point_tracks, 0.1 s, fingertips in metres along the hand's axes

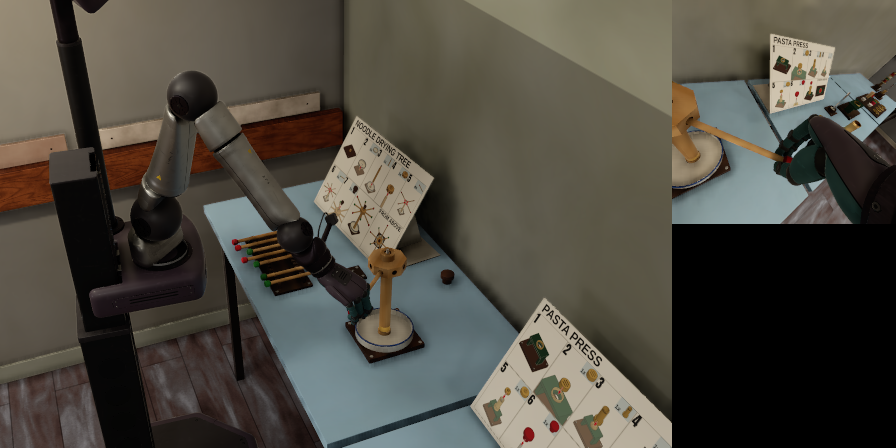R 43 187 1737, 11 70 71, 87 27 -40, 7, tips 13 35 125, 20 55 126, 4 60 125, -12 49 118, -28 66 109. Base. Camera 2115, 0 -83 -55
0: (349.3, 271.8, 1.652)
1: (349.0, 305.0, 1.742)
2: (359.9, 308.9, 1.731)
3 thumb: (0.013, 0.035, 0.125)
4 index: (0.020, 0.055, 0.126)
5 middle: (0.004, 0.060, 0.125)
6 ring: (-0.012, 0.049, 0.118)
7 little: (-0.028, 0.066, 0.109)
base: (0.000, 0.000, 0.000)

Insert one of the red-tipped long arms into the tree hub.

0: (348.9, 272.2, 1.650)
1: (350.1, 305.9, 1.739)
2: (358.1, 308.7, 1.731)
3 thumb: (0.015, 0.046, 0.121)
4 index: (0.020, 0.046, 0.123)
5 middle: (0.006, 0.055, 0.123)
